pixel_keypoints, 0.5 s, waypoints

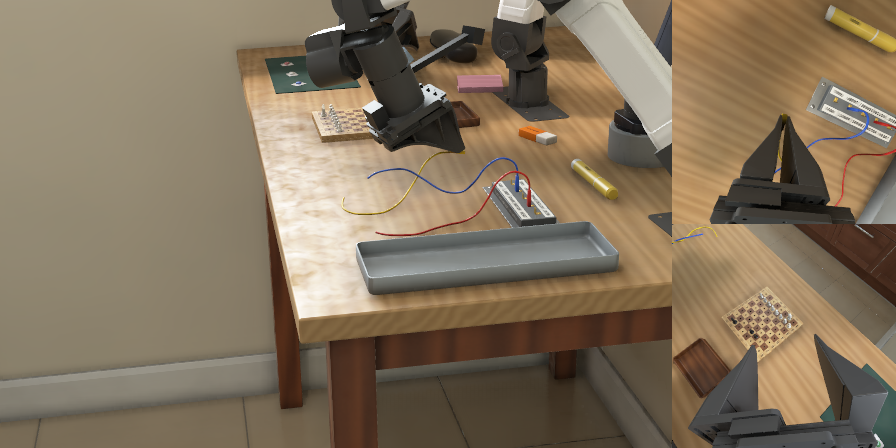R 39 -293 1797, -40 87 -28, -89 -31 33, 75. L 161 -108 1493, 41 77 50, 38 35 -86, 7. Camera 1336, -4 -92 -38

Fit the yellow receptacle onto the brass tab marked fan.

R552141500 L660211498661351484656346482
